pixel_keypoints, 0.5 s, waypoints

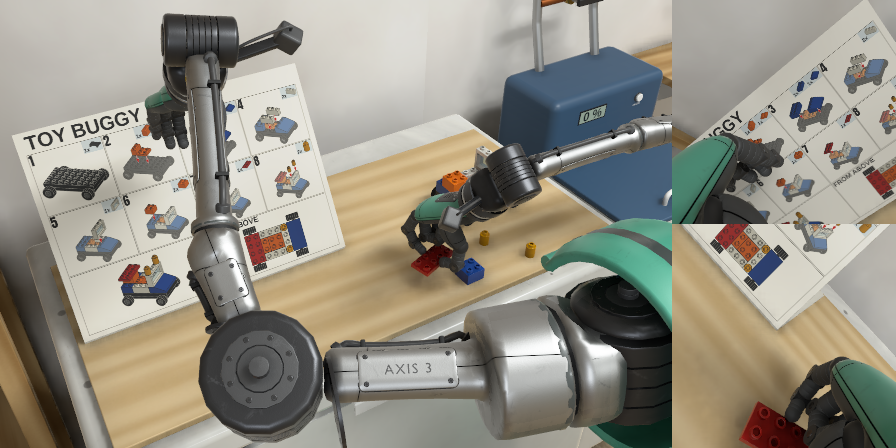R 146 56 1089, 2 80 60, -70 -42 58, 15, tips 17 25 107, 18 67 108, 6 44 65, -9 41 58, -21 41 53. L -160 -81 893, 3 79 61, 47 53 -71, 96, tips 15 12 123, 21 -106 124, 4 -106 125, -13 -107 122, -28 -104 102. Base. Camera 759, -3 -79 -61

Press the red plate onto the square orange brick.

R615368545616467551603466534t500502498i501495498m500501499r499501499l500501499 L356266500388433500356369500 B500500500
